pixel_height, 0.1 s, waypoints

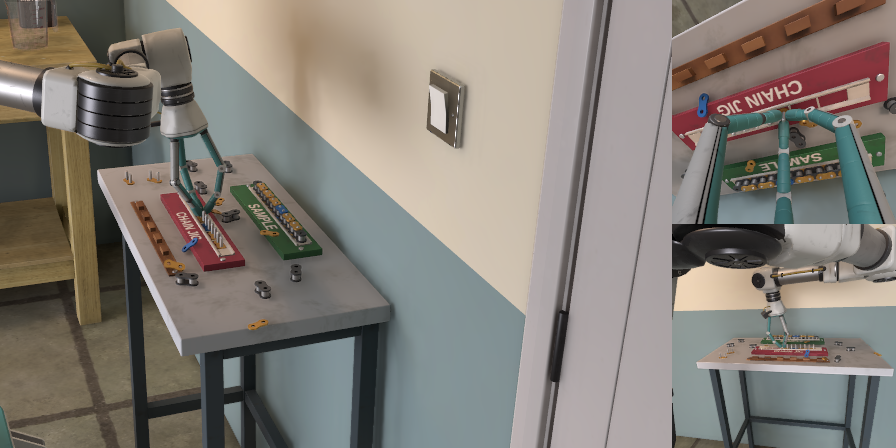R -226 724 1703, 18 98 -5, 47 -5 88, 4, tips 0 -9 199, 8 4 200, -7 4 200. Base. Camera 756, 1 40 92, 100 -3 0

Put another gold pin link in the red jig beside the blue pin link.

R200207032500500500505t500497500i503501500m497502500 B500500500
